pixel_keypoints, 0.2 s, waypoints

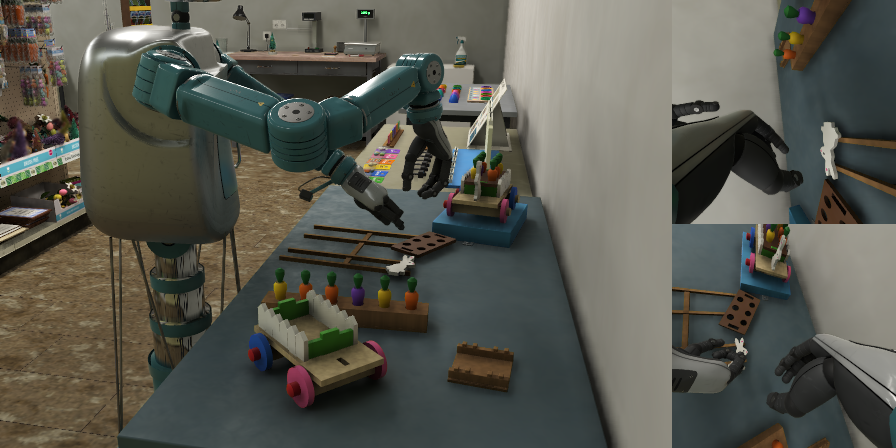R 155 -70 1284, -38 91 13, 83 28 48, 25, tips 14 26 124, 23 67 125, 6 66 125. L 119 -3 1402, 58 60 55, -55 -22 81, 19, tips 15 -23 125, 15 -70 125, 7 -43 74. Base. Camera 1403, 0 -95 -32

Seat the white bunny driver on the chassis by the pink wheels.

R609366468572448467593461469t500500500i500500500m500500500 L536442503553505498564510503t500500499i500500500m500500500 B500500500
